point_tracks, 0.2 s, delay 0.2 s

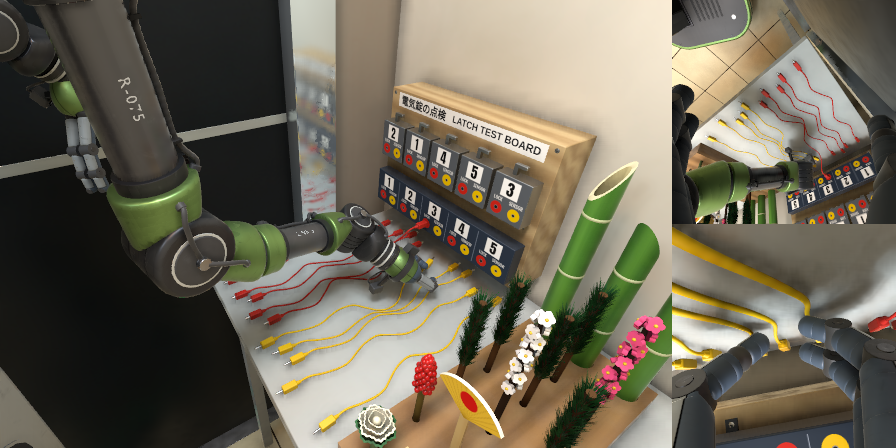R 199 112 846, 62 28 73, -50 -58 64, 22, tips 0 -20 146, 12 19 146, -12 19 147. L -344 -110 619, 21 76 62, 21 -66 73, 126, tips 0 75 145, 12 -74 147, -12 -74 147. Base. Camera 1370, 0 -83 -56
0: (397.7, 262.2, 0.757)
1: (430.5, 279.7, 0.832)
2: (418.2, 267.3, 0.859)
3: (0.000, -0.020, 0.146)
4: (0.012, 0.019, 0.146)
5: (-0.012, 0.019, 0.147)
10: (78.1, 83.4, 0.544)
11: (149.7, 134.1, 0.672)
12: (94.3, 181.6, 0.566)
13: (0.000, 0.075, 0.145)
14: (0.012, -0.074, 0.147)
15: (-0.012, -0.074, 0.147)
base: (0.000, 0.000, 0.000)

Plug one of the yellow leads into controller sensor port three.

0: (390.8, 260.0, 0.743)
1: (423.4, 278.1, 0.820)
2: (411.5, 265.2, 0.846)
4: (0.012, 0.018, 0.146)
10: (77.3, 83.4, 0.544)
11: (149.2, 134.0, 0.671)
12: (93.7, 181.7, 0.565)
